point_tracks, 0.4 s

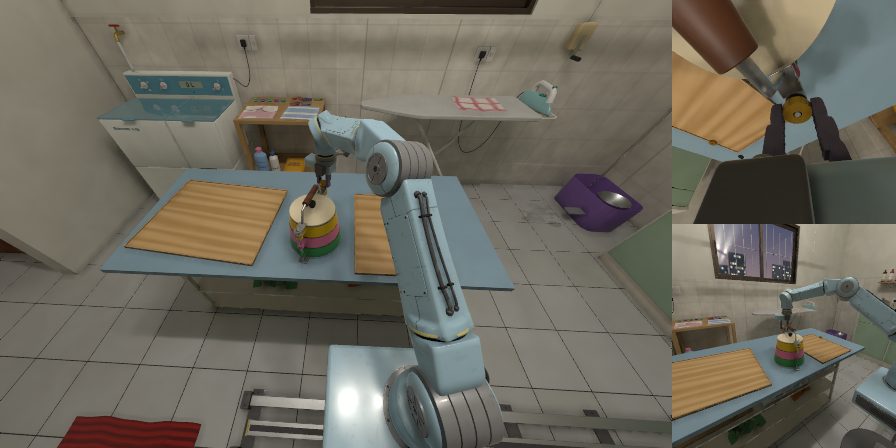R -33 -145 795, 0 68 74, -83 -41 38, 27. Base. Camera 675, 0 -67 -74
0: (324.7, 151.3, 0.707)
1: (331.3, 184.5, 0.786)
2: (320.5, 180.0, 0.804)
base: (0.000, 0.000, 0.000)

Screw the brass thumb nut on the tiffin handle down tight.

0: (321.7, 152.0, 0.702)
1: (324.0, 186.2, 0.778)
2: (322.2, 179.8, 0.803)
